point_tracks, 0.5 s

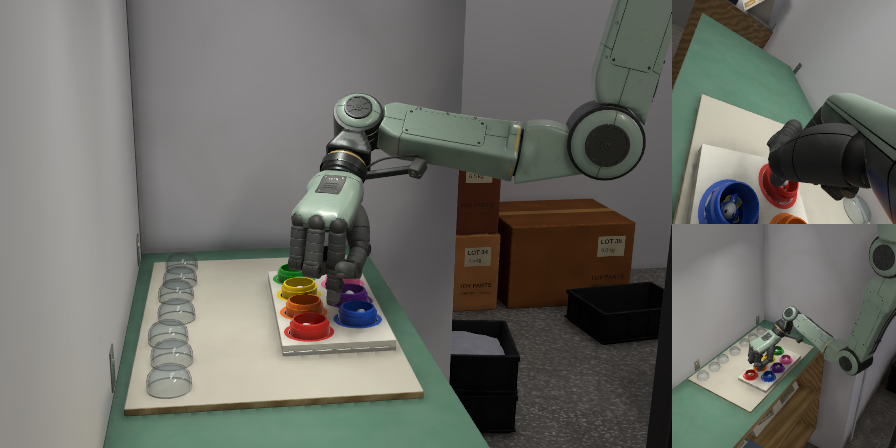R -6 91 1131, -8 99 7, -32 4 -95, 0, tips 44 91 104, 23 57 149, 8 53 90, -13 48 80. Base. Camera 464, 1 -96 -27
0: (337.2, 201.0, 1.123)
1: (332.6, 290.8, 1.141)
2: (327.8, 292.6, 1.122)
3: (0.044, 0.091, 0.104)
4: (0.023, 0.057, 0.149)
5: (0.008, 0.053, 0.090)
6: (-0.013, 0.048, 0.080)
base: (0.000, 0.000, 0.000)

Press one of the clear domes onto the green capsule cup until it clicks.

0: (320.8, 220.5, 1.132)
1: (308.4, 311.1, 1.128)
2: (302.3, 310.0, 1.110)
3: (0.037, 0.054, 0.098)
4: (0.018, 0.056, 0.148)
5: (0.008, 0.052, 0.090)
